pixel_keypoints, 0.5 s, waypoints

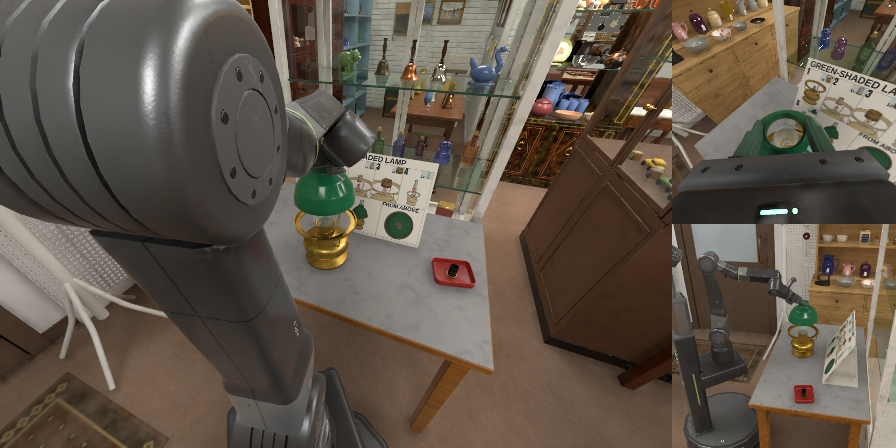R -34 -165 678, -27 -6 96, 95 -20 25, 58. Camera 643, 0 -78 -62

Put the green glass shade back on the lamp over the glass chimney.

R498411530475424527498419522
